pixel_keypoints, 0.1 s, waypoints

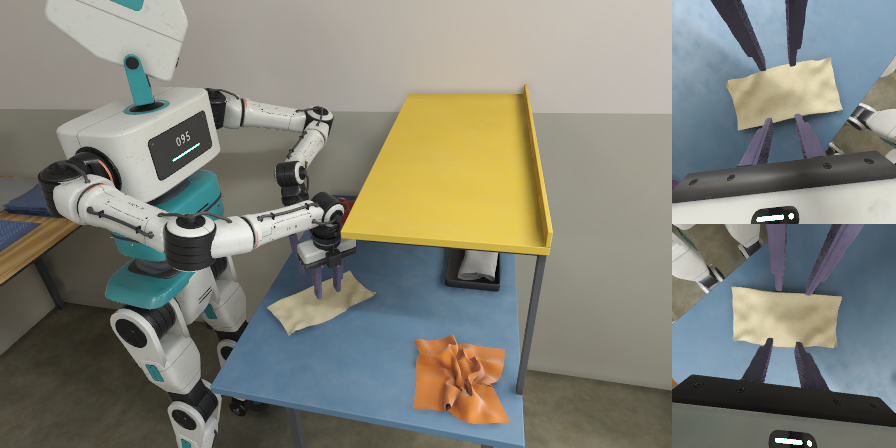R -21 162 1191, 0 75 67, 89 -30 34, 40. L -67 113 1279, 18 92 36, -89 31 -33, 40. Base. Camera 841, -9 -85 -52

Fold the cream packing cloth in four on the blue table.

R492545502482602501502588503 L464502499463569497483558499 B500500500
